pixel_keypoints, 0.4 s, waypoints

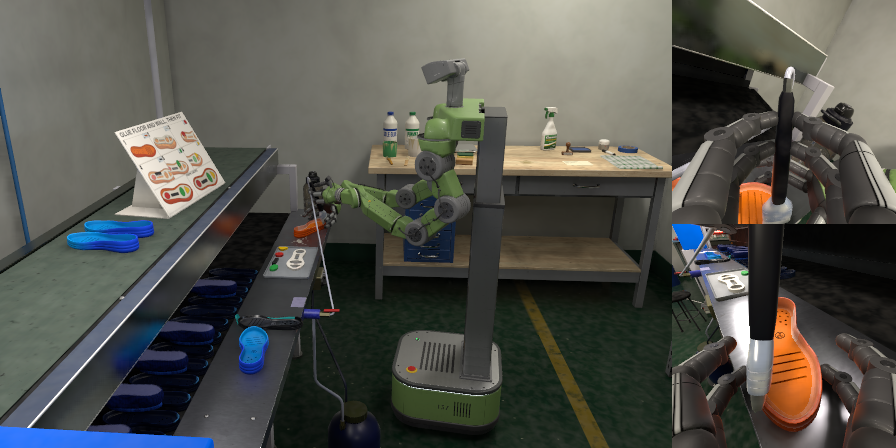R -84 -14 2580, -55 58 -60, -81 -19 56, 103, tips 18 -57 146, 18 62 147, -18 47 147, -18 -45 146. L -92 -143 2514, -71 -14 69, 62 -59 51, 9, tips 18 13 146, 18 -12 145, -18 -15 146, -18 13 145. Base. Camera 869, -1 -94 -33

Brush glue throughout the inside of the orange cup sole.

R495471500492498499468490501t500500500i500499500m500498500r500502500 L496455493479449492477452495t500477488i500533480m500534481r500469481 B500500500
